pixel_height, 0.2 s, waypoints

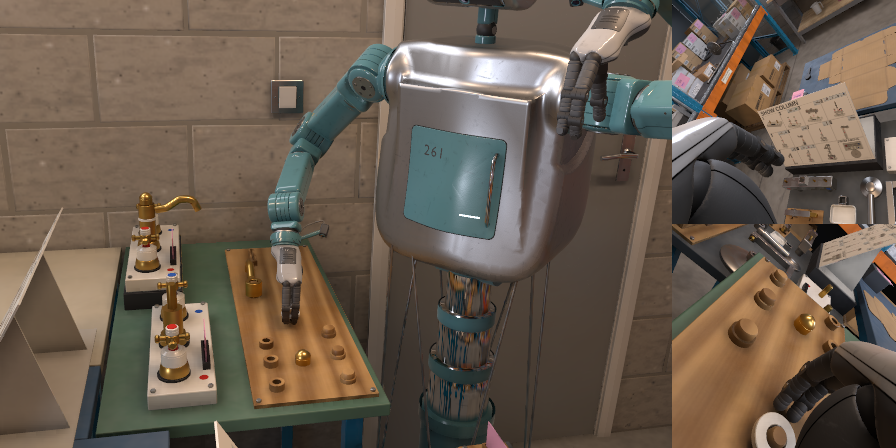R -74 679 1341, 0 100 0, 4 0 -100, 48, tips 15 15 124, 21 79 125, 4 79 125. L 316 165 875, 0 100 0, 61 0 79, 96, tips 15 12 123, 21 -106 124, 4 -106 125. Base. Camera 696, 1 34 94, 100 -3 0

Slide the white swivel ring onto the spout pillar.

R291310016500501500486t500507500i500492500m500492500 L584118530500500500500 B500500500
